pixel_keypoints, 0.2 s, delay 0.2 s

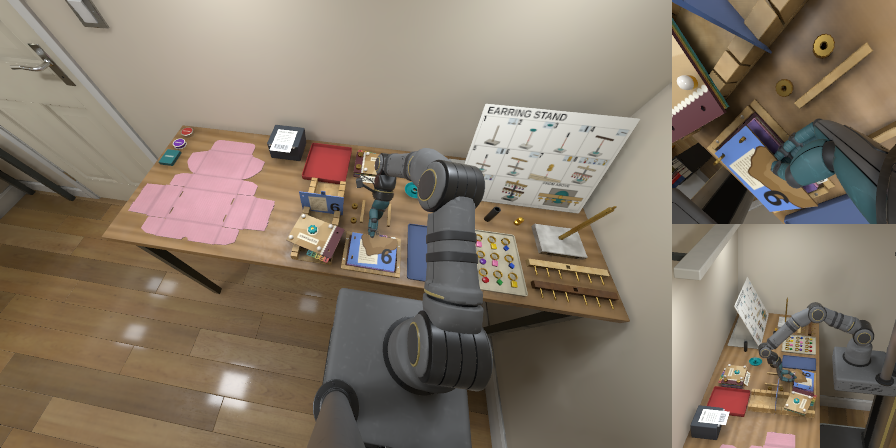R 113 35 760, -16 94 -31, 3 32 95, 0, tips 14 36 102, 18 46 104, 4 46 104. Base. Head 9 60. Camera 708, 0 -50 -86

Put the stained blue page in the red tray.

R539463505536512496535516496t501509496i500493497m500498499 B500500500
